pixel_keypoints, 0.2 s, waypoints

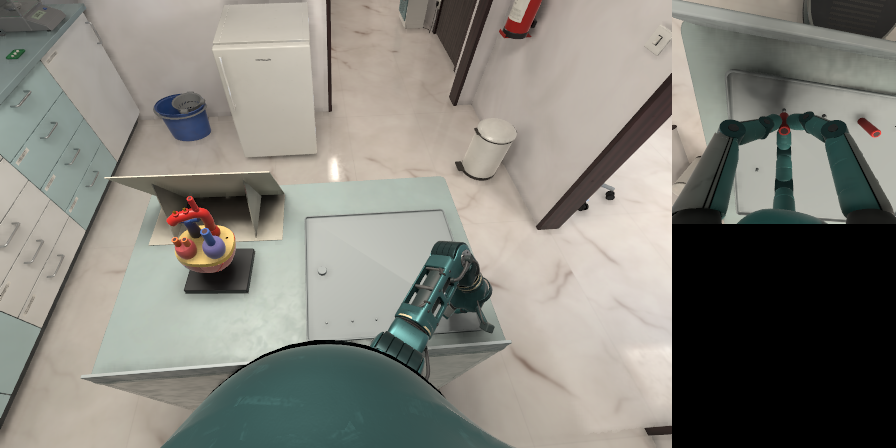R 304 220 835, 0 58 81, -96 -24 17, 7, tips 0 -12 152, 11 6 151, -10 6 152. Base. Head -5 54. Camera 1721, 0 -58 -81

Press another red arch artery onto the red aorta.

R631593494619624495611620493t500517490i480488486m522487484 B500500500 E501500
